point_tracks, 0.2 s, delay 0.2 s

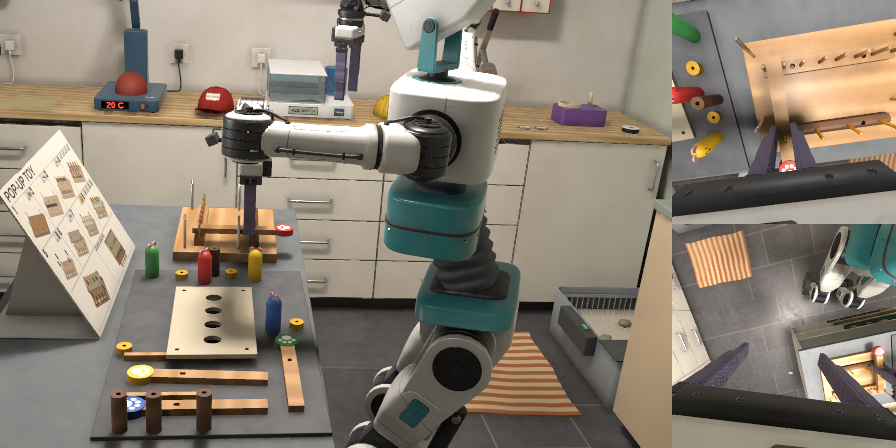R 26 -343 2033, -7 94 35, -26 32 -91, 128. L -193 7 1755, -6 94 35, -11 -35 93, 23. Base. Camera 693, 7 -94 -35
0: (348.6, 42.4, 1.992)
1: (352.1, 85.2, 2.101)
2: (337.8, 94.7, 1.966)
10: (249.5, 174.2, 1.714)
11: (248.0, 222.5, 1.775)
12: (248.1, 229.4, 1.735)
base: (0.000, 0.000, 0.000)

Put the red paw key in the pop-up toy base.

10: (249.5, 178.2, 1.717)
11: (247.9, 228.1, 1.768)
12: (248.0, 231.3, 1.749)
